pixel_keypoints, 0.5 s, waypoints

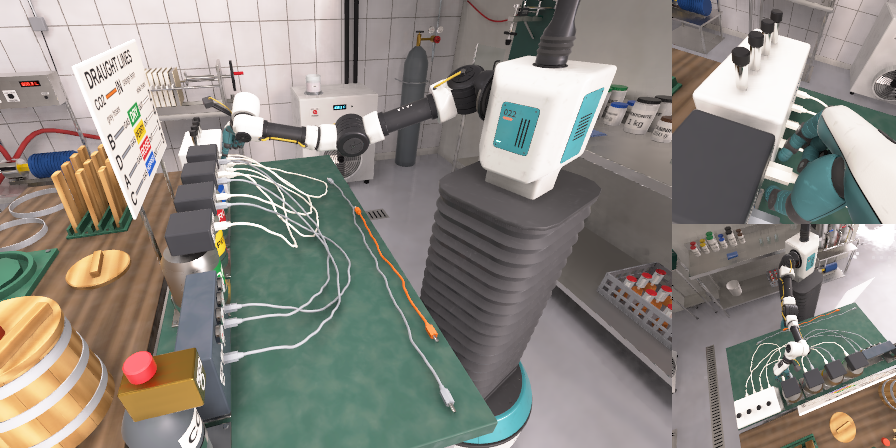R -372 -230 1123, -42 80 42, -22 -54 81, 15, tips 14 25 124, 16 69 125, 6 43 71, -10 41 63, -22 40 55. Base. Camera 1444, -1 -83 -56

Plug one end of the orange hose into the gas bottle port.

R408326484396379488397375481t501500500i499499500m500501503r500500503l501499504 B500500500
